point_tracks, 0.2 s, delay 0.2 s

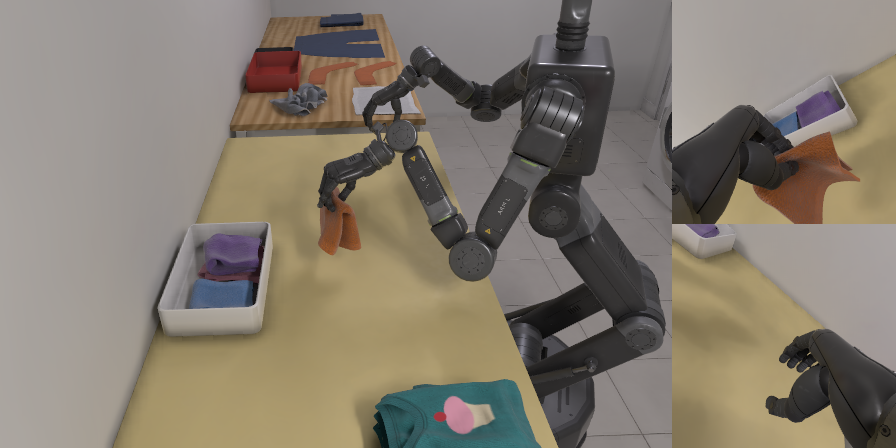R 139 -291 1663, -6 85 53, -100 -3 -6, 50, tips 15 14 124, 21 79 125, 4 79 125, -12 80 121, -28 82 109. L -13 -51 1286, -30 84 46, 93 14 34, 4, tips 16 -30 124, 22 -49 125, 4 -48 126, -13 -47 122, -28 -83 110. Base. Camera 823, -3 -85 -53
0: (385.6, 86.5, 1.600)
1: (392.9, 126.1, 1.665)
2: (369.7, 125.2, 1.661)
3: (0.015, 0.014, 0.124)
4: (0.021, 0.079, 0.125)
5: (0.004, 0.079, 0.125)
6: (-0.012, 0.080, 0.121)
7: (-0.028, 0.082, 0.109)
10: (345.2, 154.6, 1.231)
11: (334.2, 201.7, 1.290)
12: (324.4, 200.1, 1.282)
13: (0.016, -0.030, 0.124)
14: (0.022, -0.049, 0.125)
15: (0.004, -0.048, 0.126)
16: (-0.013, -0.047, 0.122)
17: (-0.028, -0.083, 0.110)
base: (0.000, 0.000, 0.000)

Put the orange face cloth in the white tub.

0: (385.6, 86.5, 1.599)
1: (392.9, 126.2, 1.665)
2: (369.7, 125.2, 1.660)
5: (0.004, 0.080, 0.125)
10: (335.8, 169.5, 1.170)
11: (322.7, 216.9, 1.232)
12: (314.1, 215.0, 1.227)
13: (0.020, -0.068, 0.106)
14: (0.018, -0.027, 0.114)
15: (0.005, -0.037, 0.119)
